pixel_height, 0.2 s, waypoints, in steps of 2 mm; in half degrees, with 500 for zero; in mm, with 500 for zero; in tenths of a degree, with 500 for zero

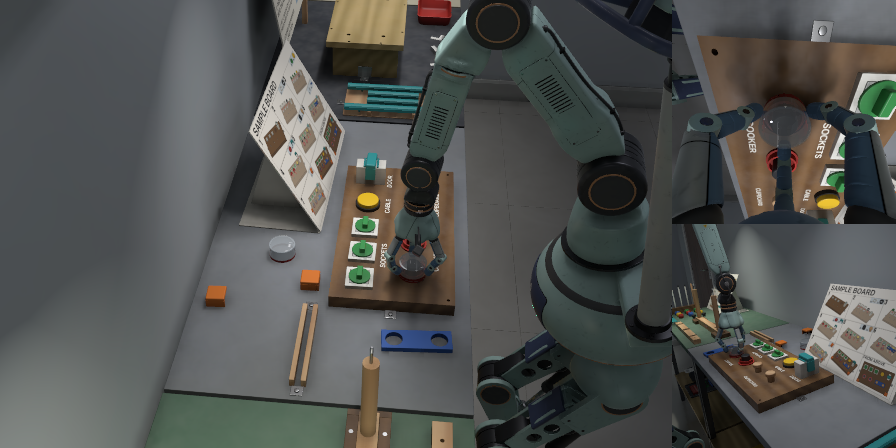R 166 1171 1265, 0 100 0, -84 0 55, 56, tips 0 -35 146, 31 19 147, -31 18 146. Base. Camera 1982, 0 64 77, 100 0 0

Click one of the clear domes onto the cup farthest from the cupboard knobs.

R411258412500490500522t500484500i513506500m487507500
